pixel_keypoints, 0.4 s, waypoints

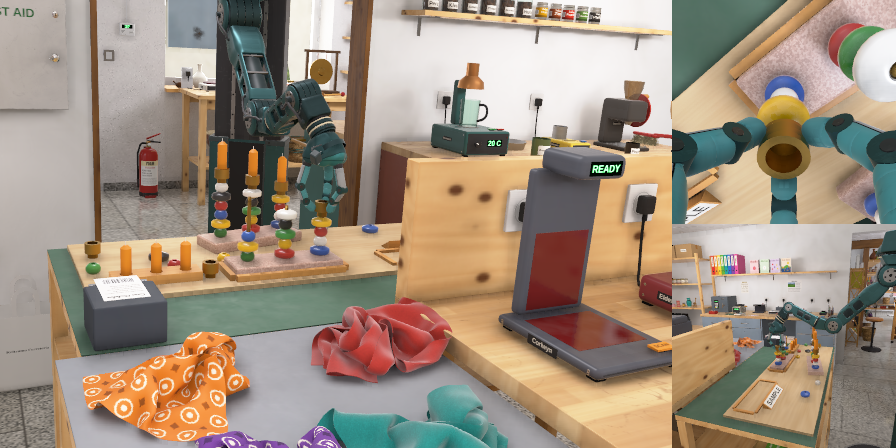R -30 -43 1603, -6 96 26, -75 -21 63, 29, tips 0 -23 152, 20 11 152, -20 11 153. Base. Camera 525, 6 -96 -26

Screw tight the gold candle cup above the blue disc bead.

R488389500495474498478465502t500496500i503502500m497502500 B500500500
